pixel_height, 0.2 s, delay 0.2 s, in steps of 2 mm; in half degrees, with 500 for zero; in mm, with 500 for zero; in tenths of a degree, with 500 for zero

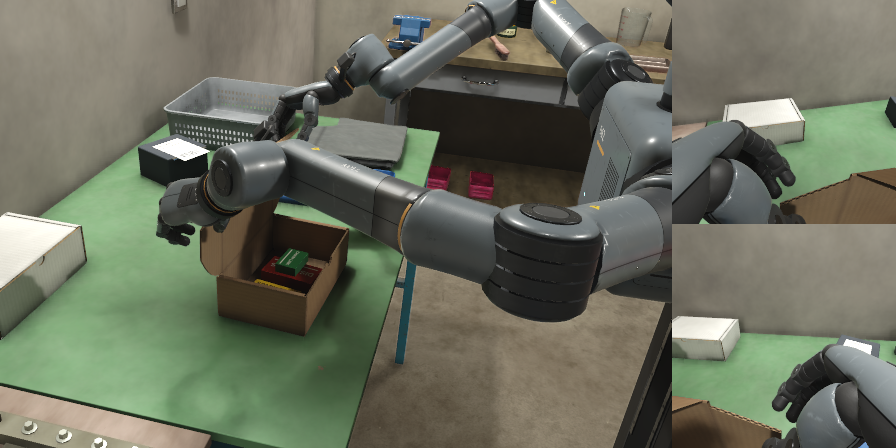R -69 478 1178, -25 82 -52, -90 0 44, 25, tips 17 26 124, 25 68 125, 6 68 125, -14 68 121. L -170 478 844, 10 82 57, 99 0 -16, 26, tips 17 -26 124, 26 -69 124, 6 -67 125, -15 -68 121. Base. Camera 1548, 2 49 87, 100 -5 0

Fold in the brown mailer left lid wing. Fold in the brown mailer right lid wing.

R281153524500500500485t500506500i499491500m500490500r500492500 L207231524500500500487t500493500i500505500m500508500r500506500 B500500500
